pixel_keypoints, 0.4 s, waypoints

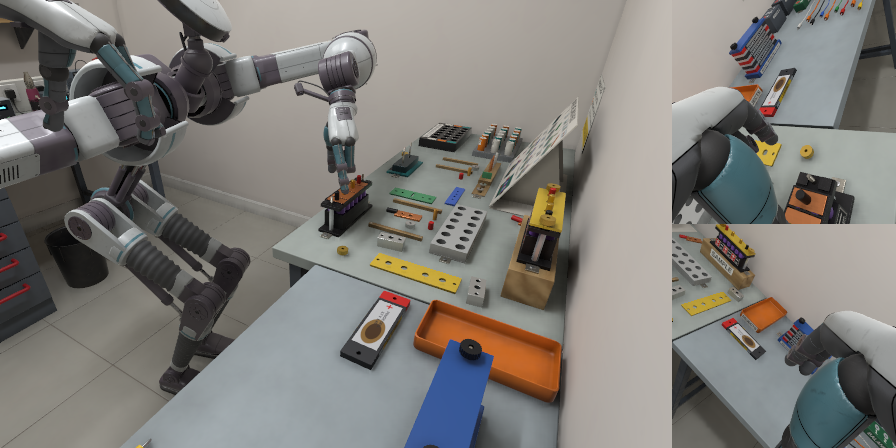R -303 -131 498, -2 87 49, 98 11 -16, 119, tips 21 -14 152, 30 130 154, 6 130 155. L 5 -115 930, -3 89 46, -22 -45 87, 84, tips 21 12 152, 22 -129 153, 9 -55 93. Base. Camera 1296, 2 -87 -49

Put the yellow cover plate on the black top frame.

R237190500219342500314353499t500500500i500500500 L509356485504422479510441494t500488501i499516502m500500499 B500500500
